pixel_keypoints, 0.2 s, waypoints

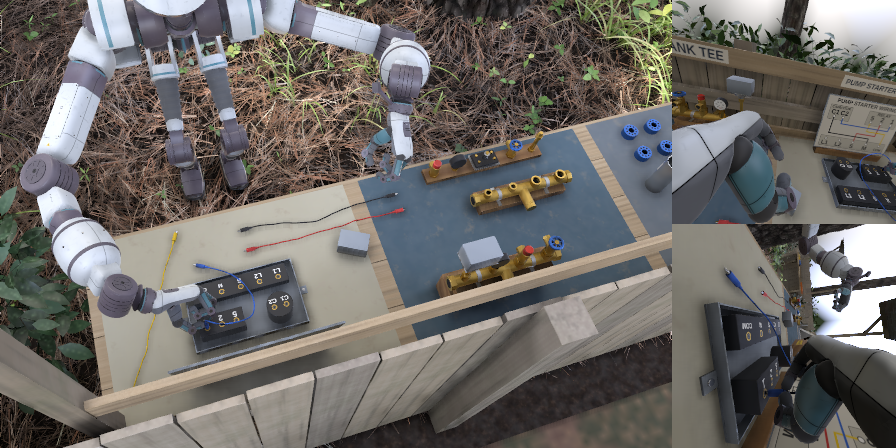R -342 268 1652, 53 76 38, 74 -63 23, 0, tips 24 43 133, 27 68 136, 9 56 79. L 99 -140 1660, -60 65 47, -56 -76 34, 12, tips 24 -35 133, 26 -81 135, 9 -55 93. Base. Camera 1701, 6 -45 -89

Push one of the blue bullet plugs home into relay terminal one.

R344601501368654501376643502t500504498i501495498m500500501 L564373500531413501540429499t500500500i500500500m499500500 B500500500
